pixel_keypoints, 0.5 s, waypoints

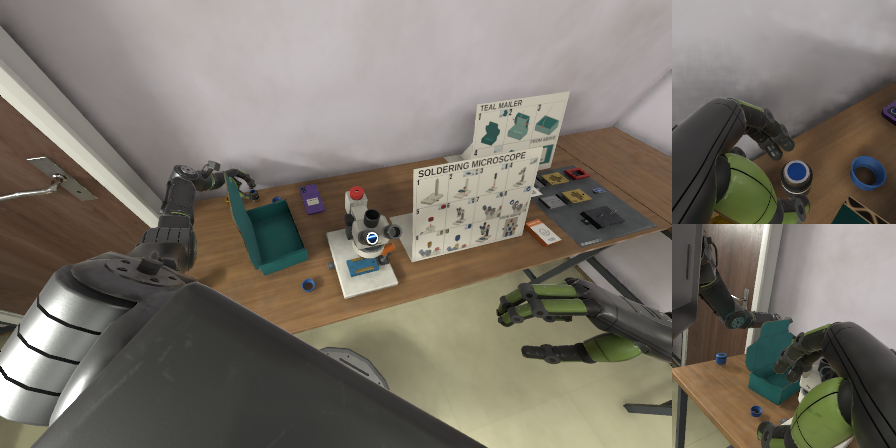R 251 148 303, -71 45 54, -57 -82 -7, 46, tips 15 16 124, 24 77 126, 7 77 125, -10 40 66, -21 39 59. L -326 -126 846, 56 49 66, -1 81 -59, 41, tips 15 -19 124, 23 -76 125, 6 -75 126, -10 -40 66, -22 -39 59. Base. Head 26 53. Camera 663, 0 -60 -80

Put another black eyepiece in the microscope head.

R814629500696691500670631499t500500500i500501500m500501500r500500500l500500500 L389424518415461522418447510t500492500i500508500m500512500r500501499l500499499 B500500500 E499500
